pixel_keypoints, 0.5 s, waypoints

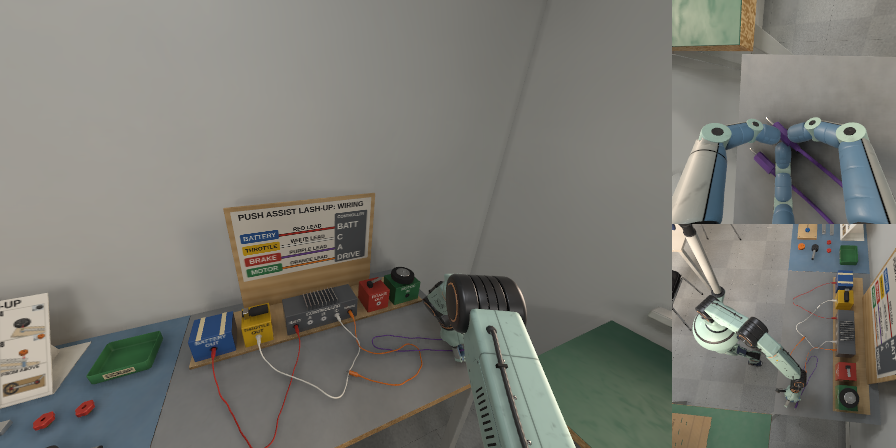R 459 454 799, 51 80 31, -86 44 27, 11, tips 0 -13 131, 13 6 133, -12 6 133. Base. Head -19 23. Camera 739, 0 -92 -39

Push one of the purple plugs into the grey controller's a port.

R616645480631677486625679483t500502500i491497495m508498495 B500500500 E500499
